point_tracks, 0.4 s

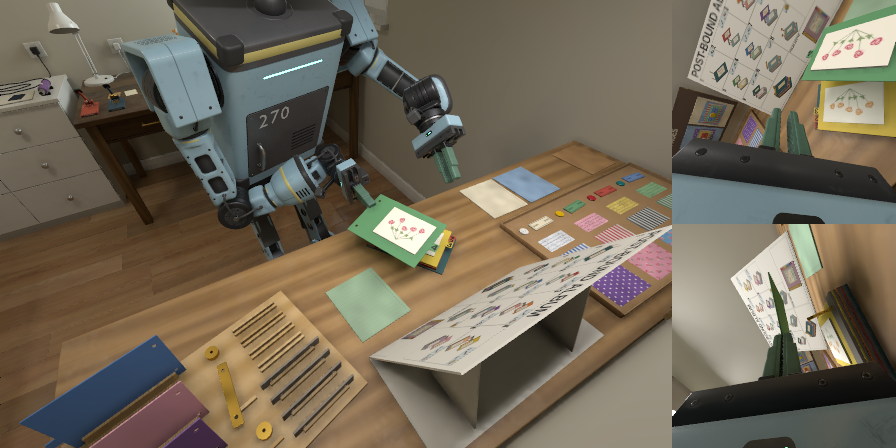R 84 -48 767, 45 64 -63, 19 61 76, 1. L 259 -108 708, 26 94 -22, -49 32 81, 10. Base. Camera 600, -3 -73 -69
0: (346.0, 176.4, 0.843)
1: (368.9, 200.2, 0.759)
2: (369.9, 206.0, 0.776)
10: (433.0, 128.1, 0.734)
11: (445.1, 177.9, 0.720)
12: (455.8, 171.9, 0.695)
base: (0.000, 0.000, 0.000)

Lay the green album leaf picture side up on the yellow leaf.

0: (349.0, 183.5, 0.891)
1: (379.3, 201.2, 0.815)
2: (378.8, 207.1, 0.829)
10: (433.0, 128.0, 0.734)
11: (445.1, 177.8, 0.720)
12: (455.7, 171.7, 0.695)
